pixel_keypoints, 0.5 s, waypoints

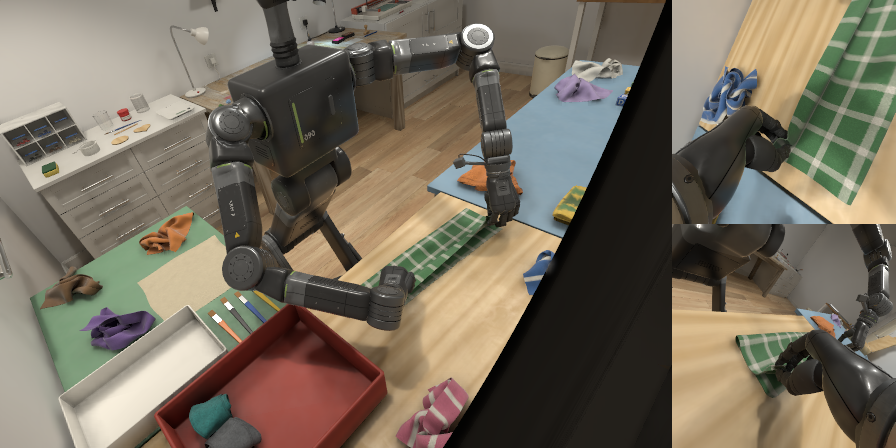R 144 175 979, 23 51 83, 16 -86 49, 0, tips 16 46 122, 23 58 125, 4 56 125, -13 51 122, -28 54 109. L 447 -14 1115, 14 57 81, -13 -80 59, 0, tips 14 -47 121, 22 -56 125, 4 -56 125, -13 -52 121, -28 -54 109. Base. Camera 1619, -17 -75 -64

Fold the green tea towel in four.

R553584508557619505558604509t501516493i498485494m500495498r500500500l500501500 L664467503654497507656506508t503488495i499511496m500503498r500500500l500500500 B500500500
